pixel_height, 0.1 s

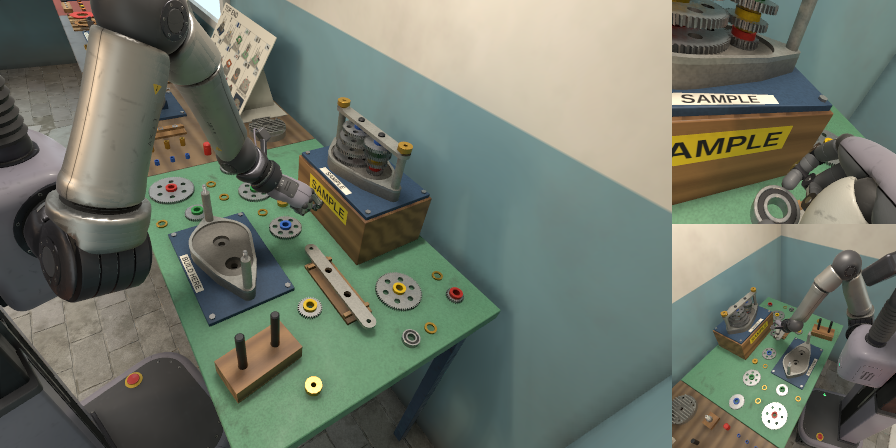R -20 523 634, 13 89 43, 95 1 -32, 19, tips 14 17 91, 14 59 92, 5 38 53, -8 36 47. Base. Camera 636, 7 67 74, 99 -10 0

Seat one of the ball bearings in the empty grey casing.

R307207114500500500485t500506498i501492497m500500501r500500501 B498511500
